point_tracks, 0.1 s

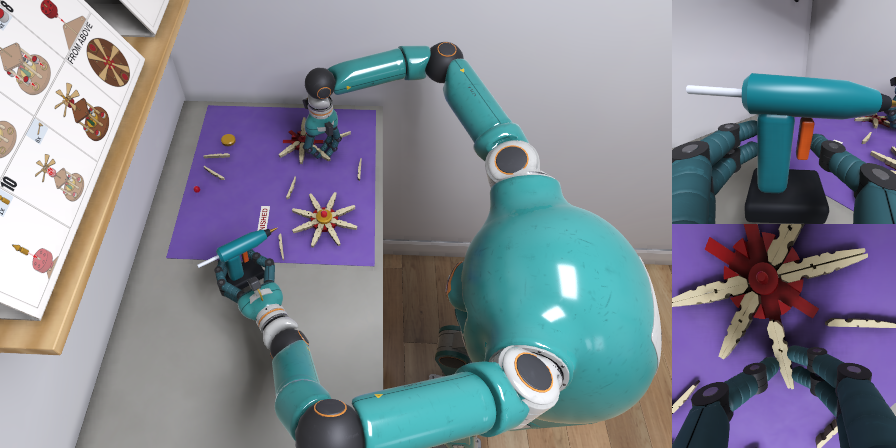R -38 -196 1404, 0 56 83, 83 -46 31, 9, tips 0 -13 146, 12 11 147, -12 14 147. L -209 81 1103, -52 -65 56, 85 -42 30, 46, tips 0 32 146, 12 -31 147, -12 -31 147. Base. Camera 1067, -1 -57 -82
0: (320.1, 118.2, 1.304)
1: (316.4, 152.6, 1.399)
2: (325.5, 148.2, 1.408)
3: (0.000, -0.013, 0.146)
4: (0.012, 0.011, 0.147)
5: (-0.012, 0.014, 0.147)
10: (261.8, 302.6, 1.037)
11: (250.9, 254.3, 1.113)
12: (222.6, 268.1, 1.093)
13: (0.000, 0.032, 0.146)
14: (0.012, -0.031, 0.147)
15: (-0.012, -0.031, 0.147)
base: (0.000, 0.000, 0.000)

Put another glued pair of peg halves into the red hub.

0: (318.2, 117.1, 1.308)
1: (316.0, 150.8, 1.404)
2: (322.2, 147.8, 1.411)
3: (0.000, -0.006, 0.143)
4: (0.012, 0.003, 0.144)
5: (-0.012, 0.010, 0.146)
10: (261.8, 302.5, 1.036)
11: (247.8, 255.7, 1.111)
12: (225.9, 266.4, 1.095)
13: (0.000, 0.027, 0.145)
14: (0.012, -0.026, 0.147)
15: (-0.012, -0.027, 0.147)
